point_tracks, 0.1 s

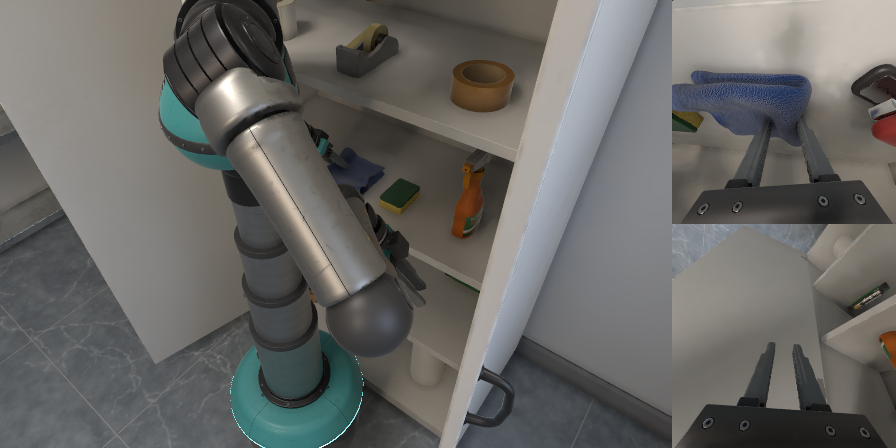R 145 120 847, 60 65 48, 16 -68 72, 25. L 7 -164 1307, 52 28 81, -76 -29 58, 38. Camera 1170, -4 -72 -70
0: (380.0, 249.0, 0.790)
1: (417.1, 301.5, 0.831)
2: (418.1, 281.4, 0.863)
10: (313.1, 144.7, 1.210)
11: (329.7, 160.4, 1.324)
12: (345.8, 165.0, 1.290)

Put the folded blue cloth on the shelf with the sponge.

0: (380.0, 249.1, 0.790)
1: (417.1, 301.5, 0.831)
2: (418.0, 281.4, 0.863)
10: (313.2, 144.6, 1.210)
11: (326.2, 159.3, 1.331)
12: (349.6, 166.0, 1.282)
